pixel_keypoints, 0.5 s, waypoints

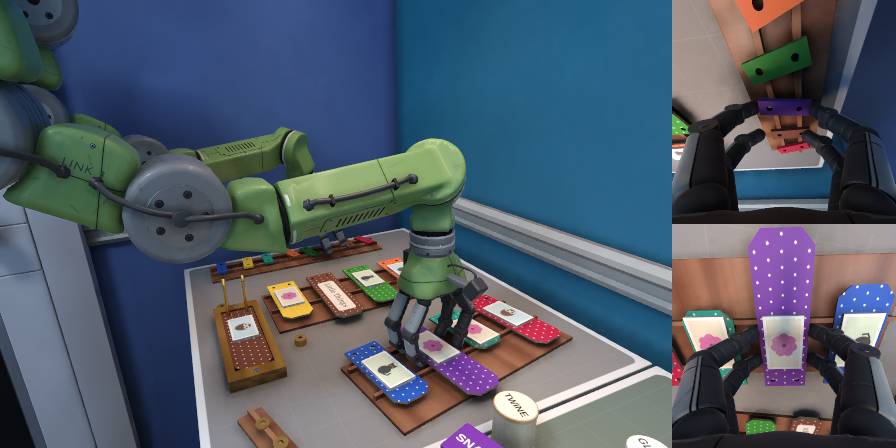R 139 177 602, 6 95 31, -86 21 -47, 53, tips 18 -34 146, 18 35 146, -18 34 146, -18 -34 146. L -8 42 1010, 38 85 36, -22 -30 93, 52, tips 18 34 147, 18 -34 146, -18 -31 146, -18 30 146. Base. Camera 386, -5 -95 -31

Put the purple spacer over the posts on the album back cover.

R589543489603648484573666496t500503500i500497499m500497499r500503499 L465447455486509445486521455t500499500i500503500m500499500r500501500 B500500500
